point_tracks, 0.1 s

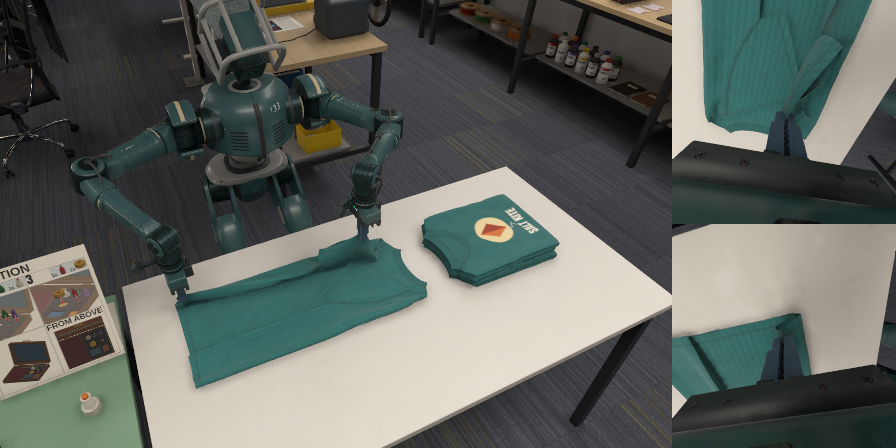R -417 196 1333, 1 74 67, -43 -60 67, 4. L 74 32 1377, 0 75 66, -43 -60 68, 3. Base. Camera 1084, -1 -75 -66
0: (171.2, 264.8, 1.253)
1: (182.4, 298.3, 1.325)
2: (180.5, 292.2, 1.341)
10: (363.0, 201.1, 1.297)
11: (359.5, 231.9, 1.385)
12: (363.3, 236.9, 1.369)
base: (0.000, 0.000, 0.000)

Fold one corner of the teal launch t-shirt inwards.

0: (172.3, 267.9, 1.253)
1: (183.3, 300.7, 1.327)
2: (181.7, 295.6, 1.340)
10: (366.2, 212.6, 1.298)
11: (362.4, 242.5, 1.385)
12: (366.6, 248.2, 1.368)
